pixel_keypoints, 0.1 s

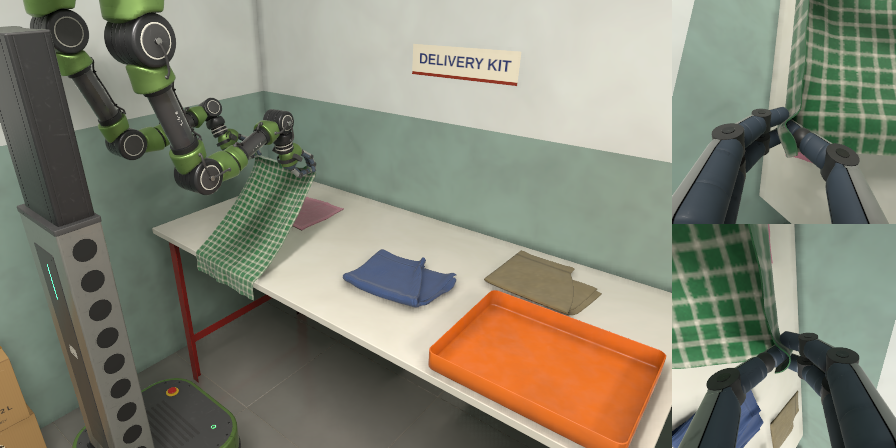R -92 -192 1805, 53 30 79, 39 -92 8, 0, tips 0 -4 144, 12 5 146, -12 3 147. L -304 -269 1977, 85 40 34, -39 92 -8, 0, tips 0 3 145, 12 -4 147, -12 -4 147. Base. Camera 1704, -2 -90 -43

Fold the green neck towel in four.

R457395507475420506477413506t500526484i500479489m500478488 L395372506422397506424390506t500473483i500523487m500523487 B500500500
